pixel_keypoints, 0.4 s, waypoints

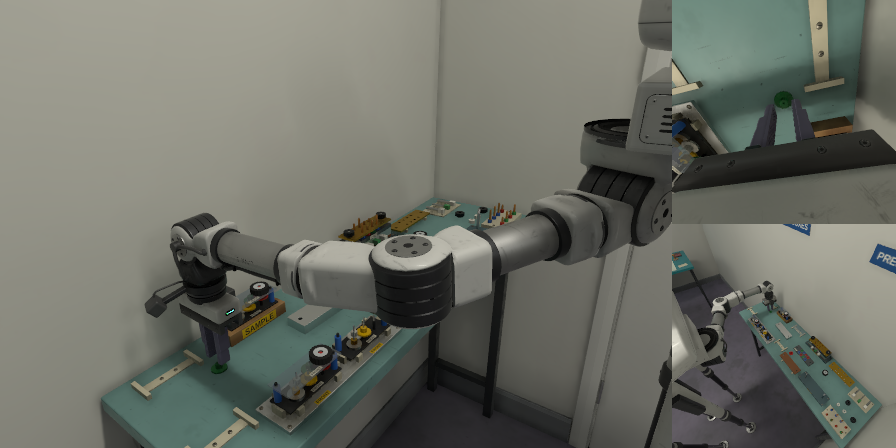R -209 226 812, 4 92 39, -78 -22 59, 23. Base. Camera 1347, -5 -92 -39

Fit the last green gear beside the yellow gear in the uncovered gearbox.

R372616507390708507375694507 B500500500
